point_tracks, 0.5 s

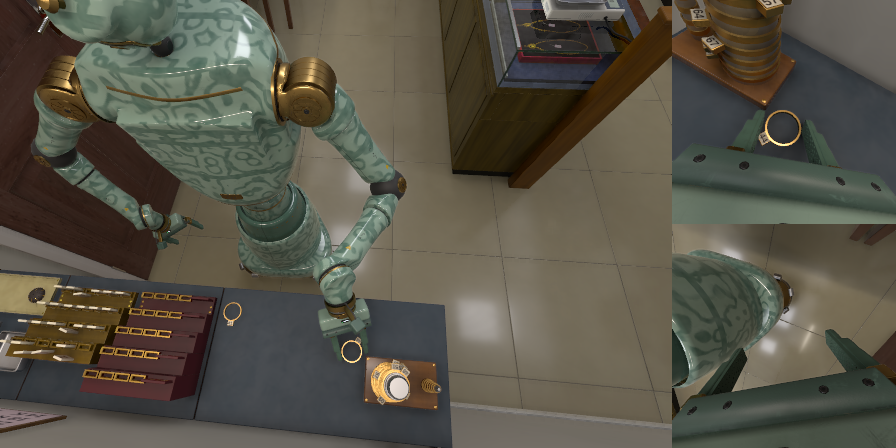R -591 40 1213, 27 31 91, -86 51 9, 110. L 38 301 723, 20 91 35, -97 24 -7, 53. Base. Camera 1650, -4 -40 -92
0: (163.3, 224.0, 1.103)
1: (200.4, 224.8, 1.207)
2: (173.9, 241.3, 1.218)
10: (341.2, 308.4, 0.681)
11: (336.2, 353.7, 0.720)
12: (365.8, 345.3, 0.725)
base: (0.000, 0.000, 0.000)

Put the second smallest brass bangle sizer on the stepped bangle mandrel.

10: (341.1, 308.6, 0.681)
11: (338.2, 353.2, 0.721)
12: (363.5, 346.1, 0.725)
